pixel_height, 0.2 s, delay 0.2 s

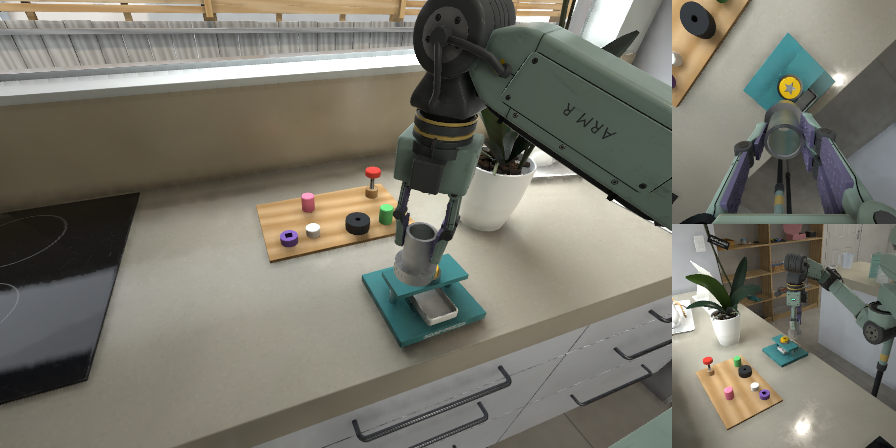R 116 283 340, 0 100 1, 88 0 -48, 41. Base. Head 16 37. Camera 455, 0 61 80, 100 0 0

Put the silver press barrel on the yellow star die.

R425241170499501500490 B500500500 E500500
